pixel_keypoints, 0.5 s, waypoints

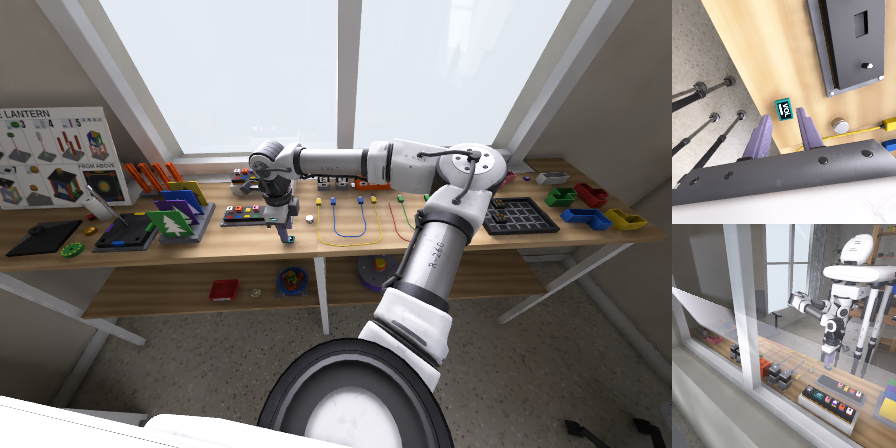R -140 20 629, -1 68 73, 7 -73 68, 35. Base. Camera 525, 0 -67 -74

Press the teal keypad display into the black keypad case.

R444473538449529533453508532
